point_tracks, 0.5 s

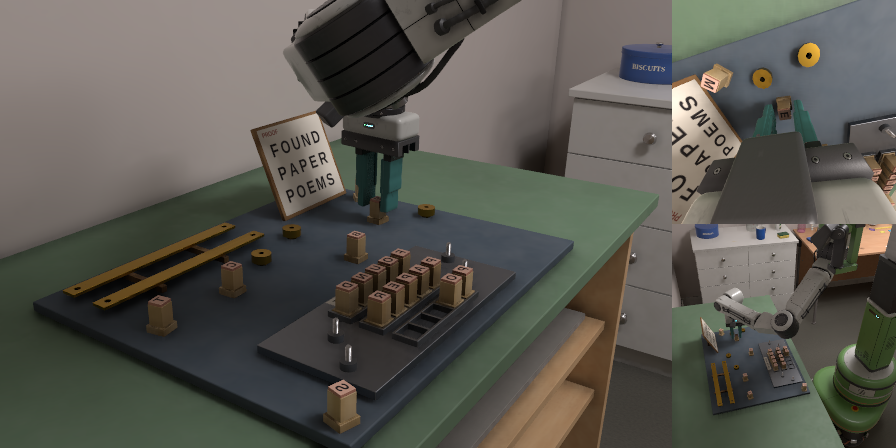R 58 -35 1024, -1 93 36, 77 24 -59, 28. Base. Camera 385, 0 -93 -36
0: (379.8, 111.9, 0.981)
1: (363.2, 193.9, 1.038)
2: (391.0, 201.5, 1.010)
base: (0.000, 0.000, 0.000)

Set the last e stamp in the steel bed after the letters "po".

0: (380.0, 110.2, 0.979)
1: (371.3, 194.5, 1.029)
2: (382.9, 197.7, 1.017)
